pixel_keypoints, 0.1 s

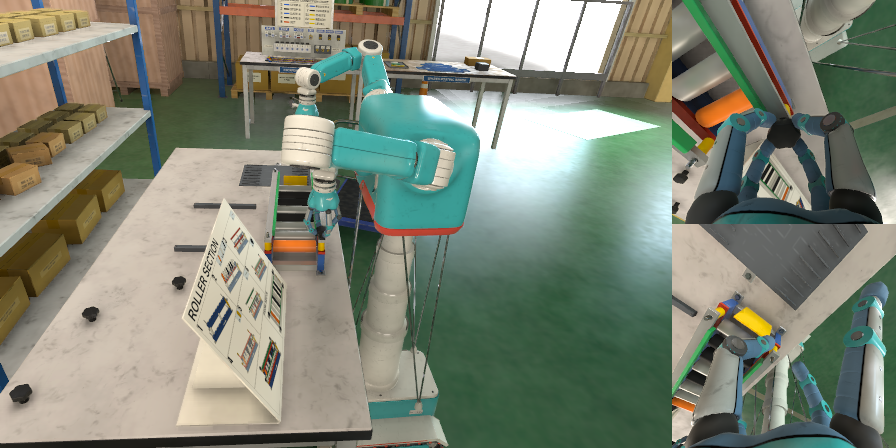R -112 -329 1615, -6 87 49, 100 5 4, 32, tips 0 -23 123, 92 0 112, 0 23 123, -94 0 111. L -38 16 1191, -6 87 50, 91 -16 37, 28, tips 0 20 122, 21 0 122, 0 -21 122, -20 0 122. Base. Camera 1586, 6 -87 -49

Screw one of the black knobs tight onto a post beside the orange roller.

R470321500461368500477370500t500500500i504500496m500501500r497500497 L487448498491507491479505507t500486493i478500488m500521488r523500487 B500500500
